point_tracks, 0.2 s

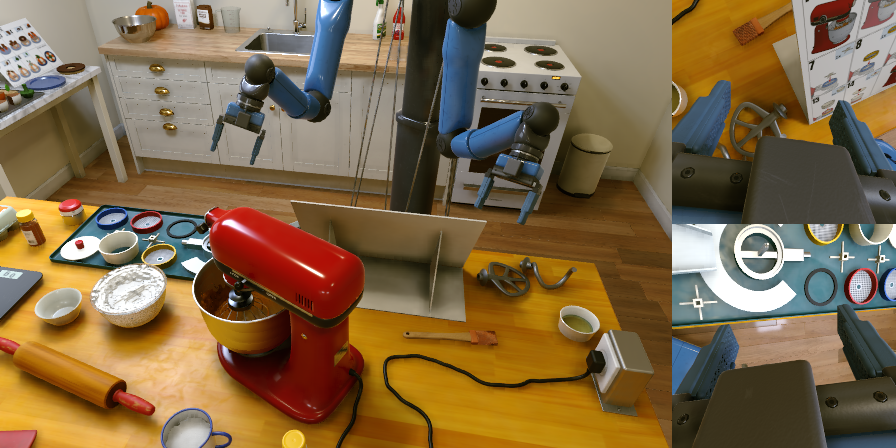R -270 -187 1228, -36 89 28, -93 -31 -20, 94. L 376 -30 1066, -37 92 10, -72 -35 59, 94. Base. Camera 837, 1 -80 -60
0: (246.5, 108.3, 1.194)
1: (253.5, 159.3, 1.239)
2: (211.4, 144.6, 1.217)
10: (521.0, 161.0, 1.054)
11: (476.9, 201.9, 1.100)
12: (523.4, 218.7, 1.032)
base: (0.000, 0.000, 0.000)

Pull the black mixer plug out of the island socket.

0: (246.6, 108.3, 1.194)
1: (253.5, 159.3, 1.239)
2: (211.5, 144.5, 1.217)
10: (521.1, 161.0, 1.054)
11: (477.0, 201.9, 1.100)
12: (523.5, 218.8, 1.032)
base: (0.004, 0.049, 0.009)
